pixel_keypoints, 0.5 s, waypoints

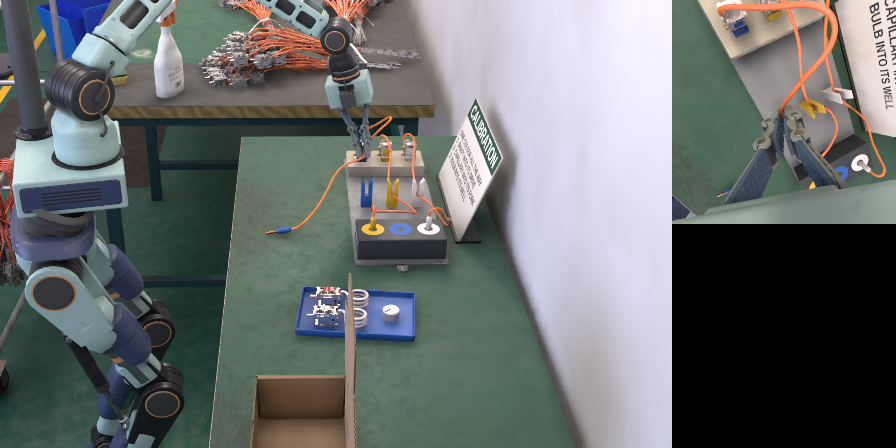R 64 -174 2168, 23 84 49, 97 -13 -21, 3. Base. Camera 1887, 2 -86 -51

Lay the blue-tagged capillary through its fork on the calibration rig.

R524362473522436470528437472 B500500500
